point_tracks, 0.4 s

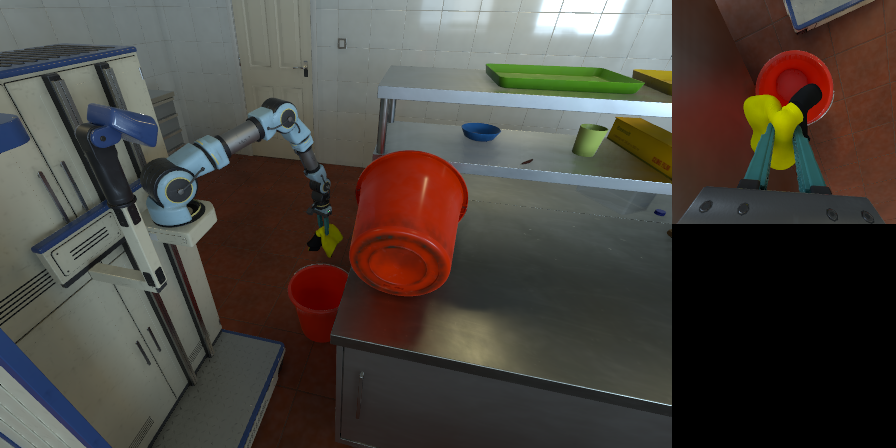R -55 33 1499, 5 82 58, -76 -34 55, 23. Camera 1570, 1 -83 -56
0: (321.2, 208.0, 1.430)
1: (326.6, 231.8, 1.487)
2: (319.5, 228.5, 1.511)

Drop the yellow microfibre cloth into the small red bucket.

0: (319.6, 226.1, 1.495)
1: (324.7, 247.3, 1.558)
2: (319.5, 244.5, 1.577)
